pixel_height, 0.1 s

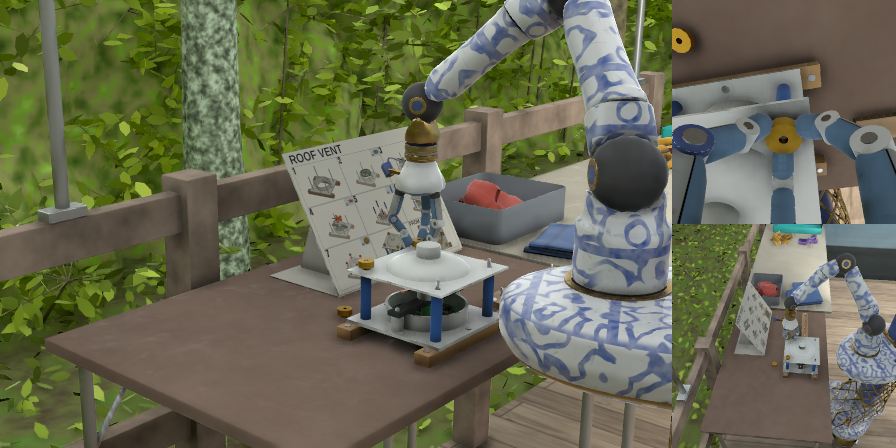R 153 526 1743, 0 100 0, 99 0 16, 22, tips 0 -19 146, 16 9 146, -17 9 147. Base. Camera 665, 0 27 96, 100 0 0

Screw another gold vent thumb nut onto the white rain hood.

R418237140500511501485t499511495i488495494m514491493 B500500500
